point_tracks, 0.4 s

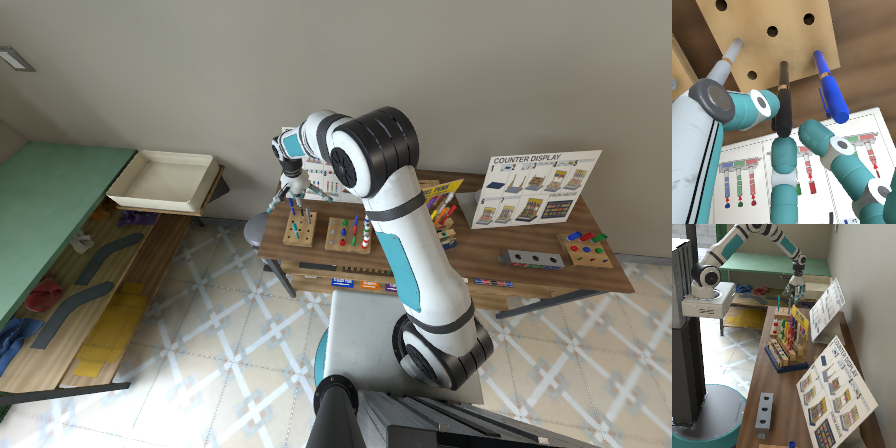R -139 -94 872, 0 51 86, -21 -84 50, 21, tips 0 -19 147, 112 -37 129, 11 15 147, -11 15 147, -113 -37 129. Base. Camera 843, 0 -51 -86
0: (293.6, 176.9, 0.769)
1: (299.2, 202.7, 0.861)
2: (297.7, 194.3, 0.882)
3: (0.000, -0.019, 0.147)
4: (0.112, -0.037, 0.129)
5: (0.011, 0.015, 0.147)
6: (-0.011, 0.015, 0.147)
7: (-0.113, -0.037, 0.129)
base: (0.000, 0.000, 0.000)

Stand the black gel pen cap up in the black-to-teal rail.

0: (293.6, 176.9, 0.768)
1: (299.0, 201.6, 0.864)
2: (297.9, 195.4, 0.879)
3: (0.000, -0.014, 0.147)
4: (0.113, -0.036, 0.130)
5: (0.007, 0.009, 0.147)
6: (-0.008, 0.011, 0.147)
7: (-0.114, -0.037, 0.128)
